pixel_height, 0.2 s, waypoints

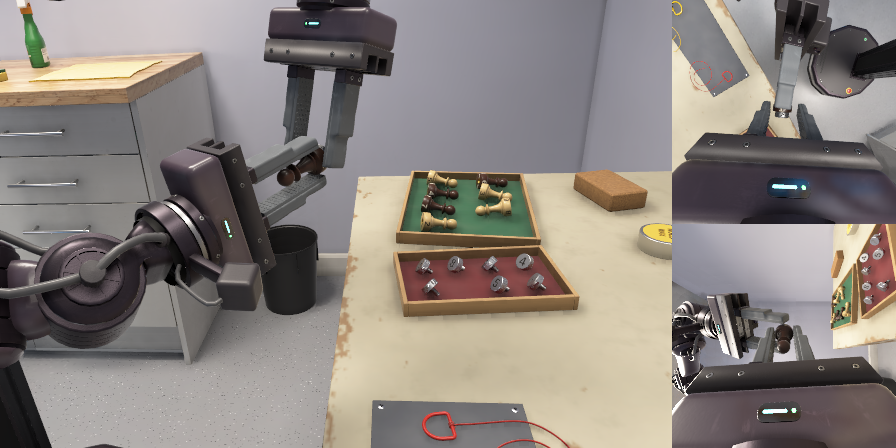R -35 158 461, 69 -16 71, 14 99 8, 26. L -27 149 475, -19 95 -23, -78 0 63, 38. Camera 350, -2 43 90, 100 5 0

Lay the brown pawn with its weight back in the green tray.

R305165192500500499474 L313149202500500500462
